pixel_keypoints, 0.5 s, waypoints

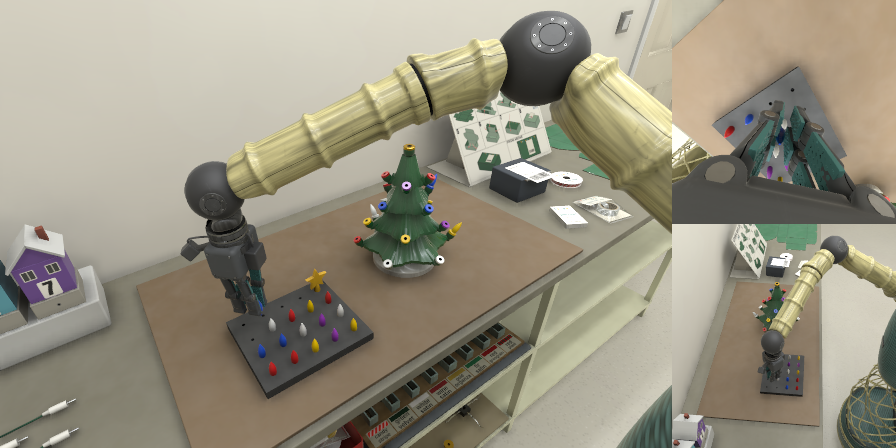R -157 140 724, 9 82 57, 28 -57 78, 12. Base. Camera 1466, -5 -84 -54

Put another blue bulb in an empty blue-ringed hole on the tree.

R461423553484499571487487554 B500500500
